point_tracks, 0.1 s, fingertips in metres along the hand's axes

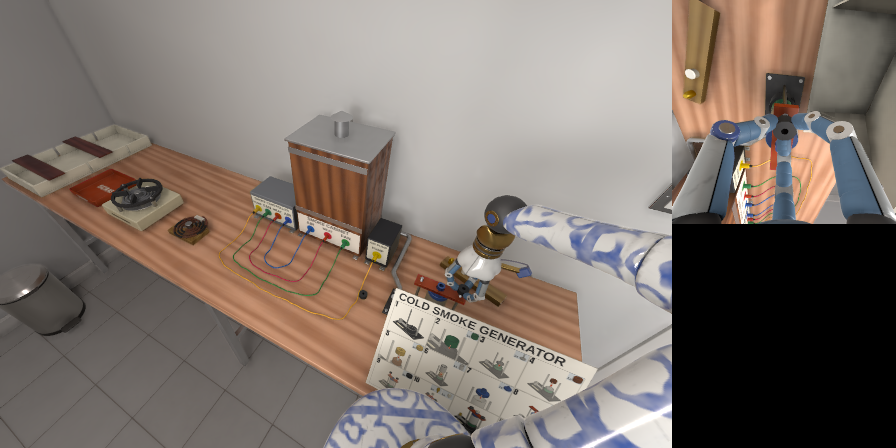R 326 163 720, -1 72 69, -80 41 -44, 20, tips 0 -16 145, 15 10 146, -17 10 146. Base. Camera 1609, 0 -73 -69
0: (480.6, 257.1, 0.637)
1: (468.1, 283.5, 0.729)
2: (458.8, 291.5, 0.711)
3 thumb: (0.000, -0.016, 0.145)
4 index: (0.015, 0.010, 0.146)
5 middle: (-0.017, 0.010, 0.146)
base: (0.000, 0.000, 0.000)

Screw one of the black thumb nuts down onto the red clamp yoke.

0: (479.1, 259.9, 0.644)
1: (467.3, 285.7, 0.735)
2: (457.9, 293.9, 0.717)
3 thumb: (0.000, 0.011, 0.128)
4 index: (-0.019, -0.011, 0.116)
5 middle: (0.019, -0.011, 0.117)
